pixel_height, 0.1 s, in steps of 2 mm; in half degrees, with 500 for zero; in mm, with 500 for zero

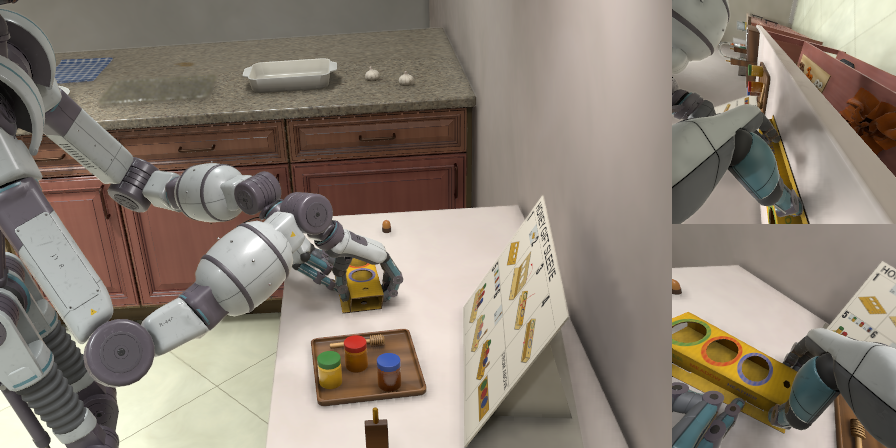R 1 923 1487, -3 100 9, 99 2 11, 64, tips 21 15 153, 30 100 155, 6 100 154. L -72 939 1599, 72 68 10, -12 -1 99, 68, tips 18 2 154, 18 -120 154, 9 -54 86. Camera 1815, -3 45 89, 100 7 0

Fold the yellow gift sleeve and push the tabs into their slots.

R365289447499499508485t503533494i499479497m500489498 L332277431505500503499t503500500i503503501m500500502
